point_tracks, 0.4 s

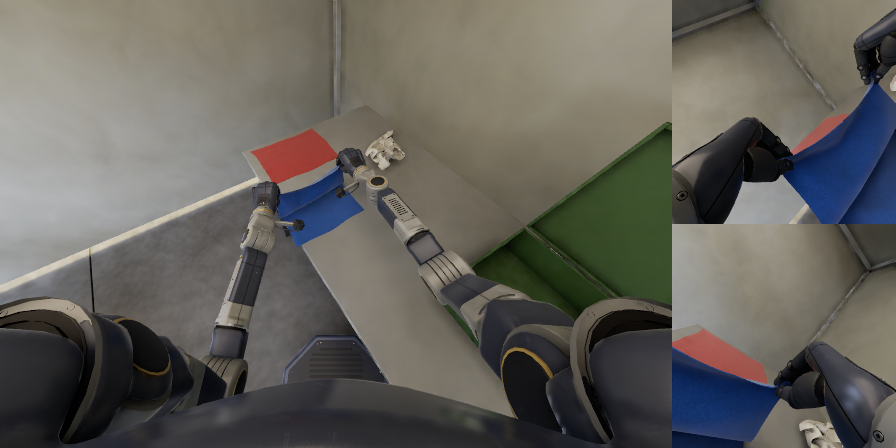R 15 -221 831, -28 -11 95, -32 -93 -20, 0, tips 12 41 125, 21 50 125, 3 50 127, -13 47 121, -27 49 109. L -201 -101 756, -5 -15 99, 7 99 15, 0, tips 15 -43 125, 21 -52 126, 3 -49 125, -13 -47 122, -27 -49 109. Base. Head 0 57. Camera 724, 0 -54 -84
0: (350.2, 157.9, 0.717)
1: (339.9, 166.0, 0.833)
2: (338.2, 160.7, 0.829)
3: (0.012, 0.041, 0.125)
4: (0.021, 0.050, 0.125)
5: (0.003, 0.050, 0.127)
6: (-0.013, 0.047, 0.121)
7: (-0.027, 0.049, 0.109)
10: (266.7, 193.9, 0.637)
11: (275.9, 196.1, 0.757)
12: (275.2, 190.1, 0.754)
13: (0.015, -0.043, 0.125)
14: (0.021, -0.052, 0.126)
15: (0.003, -0.049, 0.125)
16: (-0.013, -0.047, 0.122)
17: (-0.027, -0.049, 0.109)
base: (0.000, 0.000, 0.000)
head: (0.000, 0.996)

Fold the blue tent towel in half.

0: (349.9, 156.6, 0.715)
1: (339.6, 164.9, 0.832)
2: (337.9, 159.6, 0.828)
3: (0.017, 0.061, 0.117)
4: (0.020, 0.039, 0.121)
5: (0.005, 0.042, 0.123)
10: (266.1, 192.7, 0.637)
11: (275.3, 195.0, 0.757)
12: (274.6, 189.0, 0.754)
13: (0.017, -0.063, 0.117)
14: (0.020, -0.037, 0.120)
15: (0.005, -0.043, 0.123)
head: (0.003, 0.994)
